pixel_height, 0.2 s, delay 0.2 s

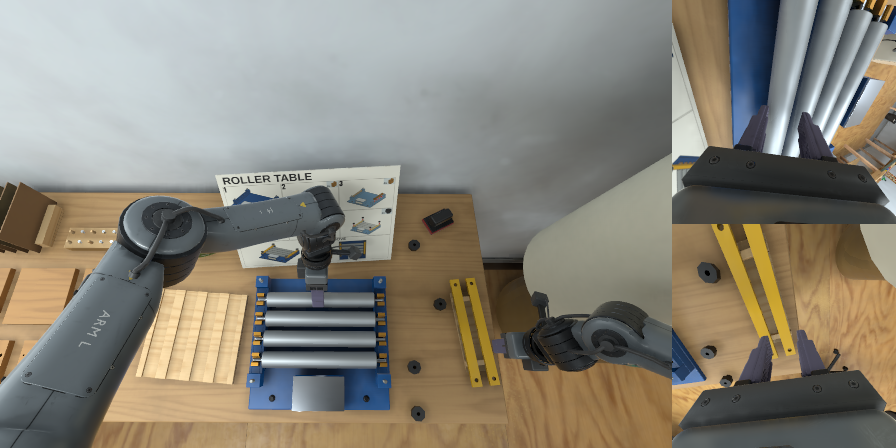R 390 796 13, 0 100 0, 100 0 0, 36. L -43 834 137, 0 88 -47, -1 -47 -88, 43. Base. Head 0 69. Camera 914, 0 93 36, 100 0 0

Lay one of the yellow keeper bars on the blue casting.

R506345118500500500500 L288299121511500501500 B500500500
